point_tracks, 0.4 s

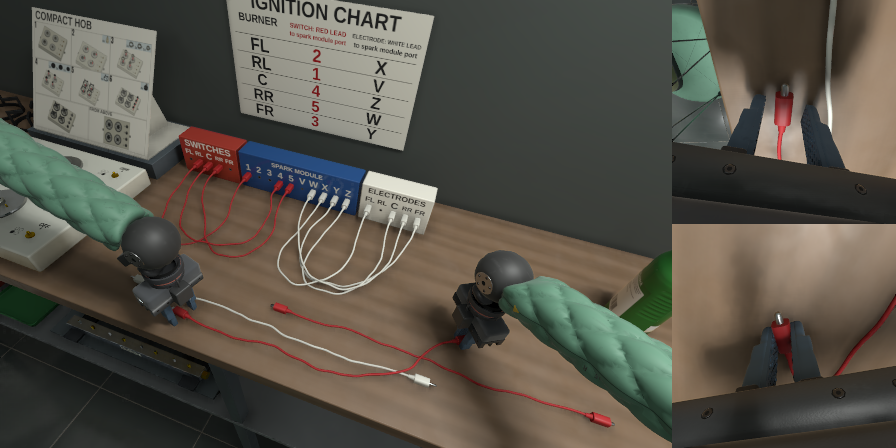R 263 238 721, -7 72 69, 20 68 -70, 14. L -320 182 722, -7 72 69, 57 -54 62, 36. Base. Camera 663, 7 -72 -69
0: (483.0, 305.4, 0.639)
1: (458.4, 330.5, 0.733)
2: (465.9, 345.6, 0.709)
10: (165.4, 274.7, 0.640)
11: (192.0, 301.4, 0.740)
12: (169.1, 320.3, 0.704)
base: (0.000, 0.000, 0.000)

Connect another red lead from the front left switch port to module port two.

0: (483.0, 305.4, 0.638)
1: (459.9, 333.5, 0.728)
2: (464.3, 342.3, 0.714)
10: (163.9, 274.4, 0.640)
11: (183.3, 306.9, 0.729)
12: (175.3, 313.9, 0.716)
